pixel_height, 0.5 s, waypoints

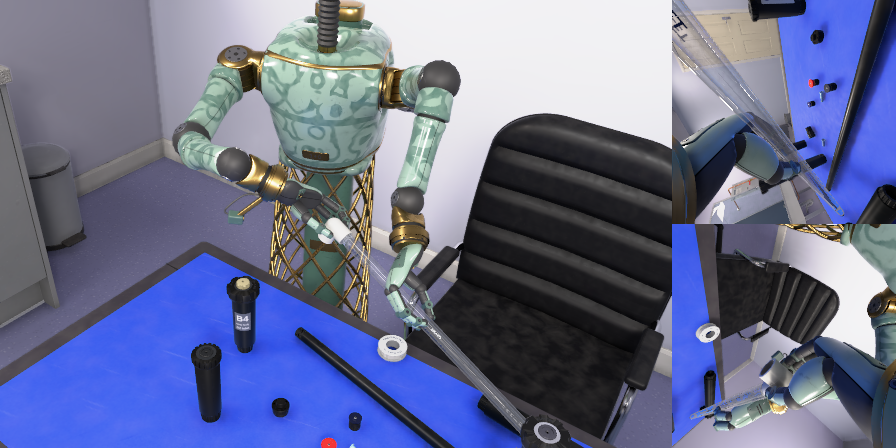R 33 608 885, 68 37 -64, 61 21 77, 19, tips 13 23 104, 17 52 105, 3 56 105. L 178 677 749, 55 62 -55, 70 1 71, 14, tips 12 -25 104, 16 -53 105, 3 -50 105. Camera 848, 3 56 83, 100 -6 0

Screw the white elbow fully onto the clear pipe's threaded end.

R333229239500500500485t501516495i499490496m500494498 L421317170500500500511t500506500i499494500m500494500
